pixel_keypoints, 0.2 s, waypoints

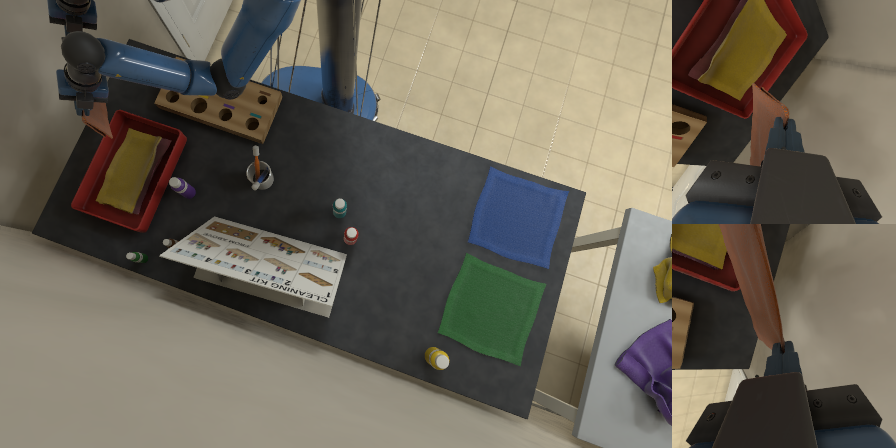R -674 -477 1013, -52 27 81, -82 10 -57, 5. L -627 -286 978, -53 27 81, -82 10 -57, 5. Base. Camera 1188, 0 -18 -98

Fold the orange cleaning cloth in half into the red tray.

R244183525248231521241230525 L254294526250333526257333522 B500500500
